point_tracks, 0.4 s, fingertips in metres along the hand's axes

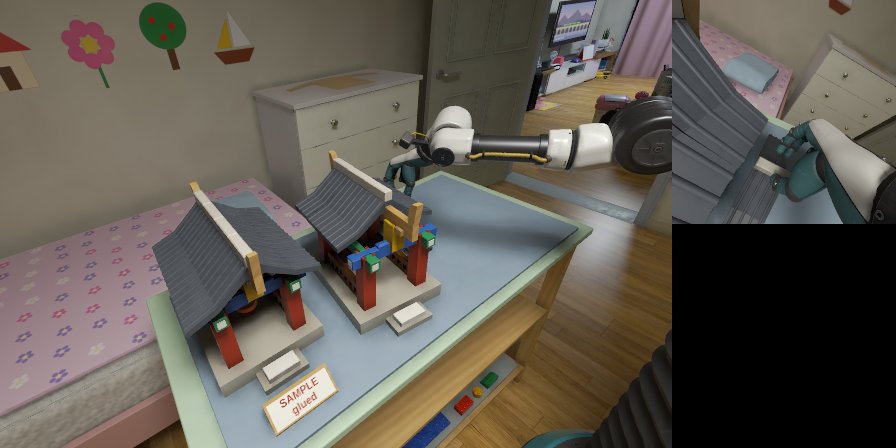R 159 -74 850, -10 88 47, -49 -45 75, 30, tips 15 24 124, 23 69 125, 6 69 126, -10 40 66, -21 39 59. Base. Camera 545, -7 -83 -55
0: (405.5, 148.9, 0.794)
1: (402.6, 198.4, 0.831)
2: (390.4, 190.9, 0.868)
3 thumb: (0.015, 0.024, 0.124)
4 index: (0.023, 0.069, 0.125)
5 middle: (0.006, 0.069, 0.126)
6 ring: (-0.010, 0.040, 0.066)
7 little: (-0.021, 0.039, 0.059)
base: (0.000, 0.000, 0.000)

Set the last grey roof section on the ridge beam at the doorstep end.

0: (404.5, 159.6, 0.809)
1: (401.7, 207.8, 0.846)
2: (389.7, 200.1, 0.883)
4 index: (0.023, 0.068, 0.125)
5 middle: (0.006, 0.070, 0.126)
7 little: (-0.021, 0.040, 0.059)
